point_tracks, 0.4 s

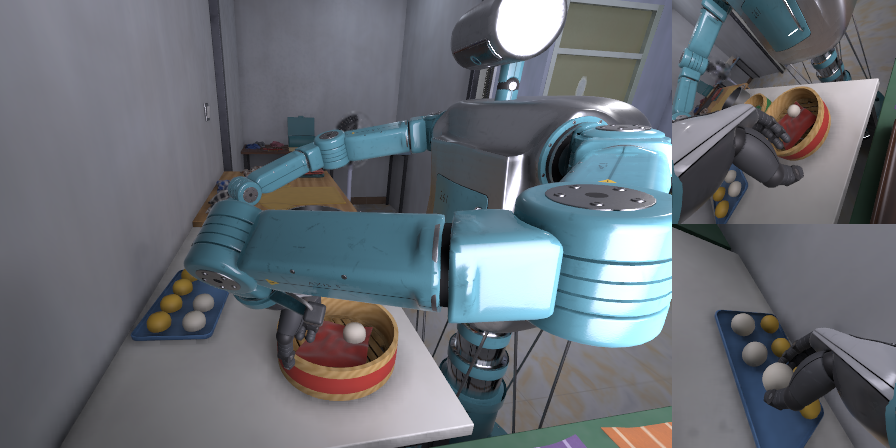R -316 122 838, -3 93 36, -80 19 -57, 41, tips 15 19 125, 21 75 126, 4 75 125. L -53 172 461, -3 93 36, -34 32 -88, 40, tips 15 -20 124, 21 -75 125, 4 -75 125. Base. Camera 1274, 3 -93 -36
0: (207.1, 227.1, 0.795)
1: (223.9, 267.3, 0.856)
2: (199.6, 273.7, 0.821)
3: (0.015, 0.019, 0.125)
4: (0.021, 0.075, 0.126)
5: (0.004, 0.075, 0.125)
10: (296.9, 269.7, 0.418)
11: (287.6, 359.4, 0.434)
12: (306.3, 331.5, 0.487)
13: (0.015, -0.020, 0.124)
14: (0.021, -0.075, 0.125)
15: (0.004, -0.075, 0.125)
base: (0.000, 0.000, 0.000)

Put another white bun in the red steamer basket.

0: (223.5, 219.4, 0.746)
1: (237.5, 263.3, 0.802)
2: (218.5, 268.3, 0.777)
3: (0.015, 0.021, 0.124)
4: (0.021, 0.074, 0.126)
5: (0.004, 0.074, 0.125)
10: (297.1, 269.5, 0.418)
11: (287.7, 359.3, 0.434)
12: (306.5, 331.2, 0.487)
13: (0.015, -0.019, 0.124)
